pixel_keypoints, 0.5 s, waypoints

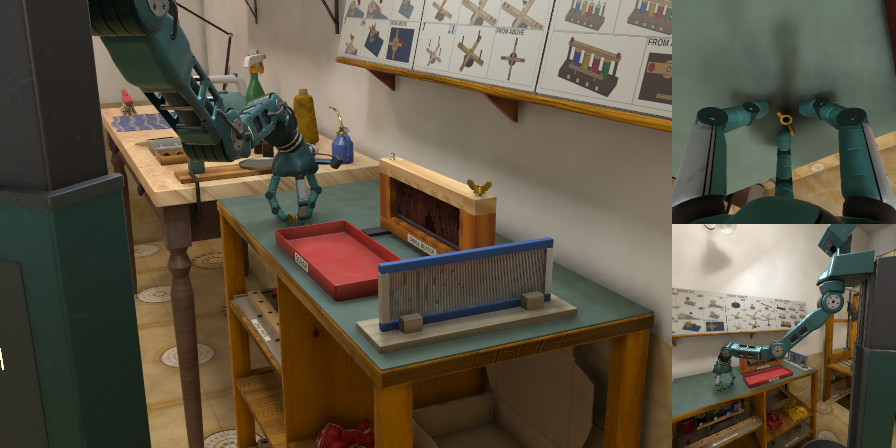R -83 -18 1668, 3 96 29, -69 23 -69, 42, tips 0 -29 152, 25 14 152, -25 15 152. Base. Camera 481, -3 -96 -29

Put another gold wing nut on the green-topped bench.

R458405500469482498452491502t500505498i494496497m507496497 B500500500
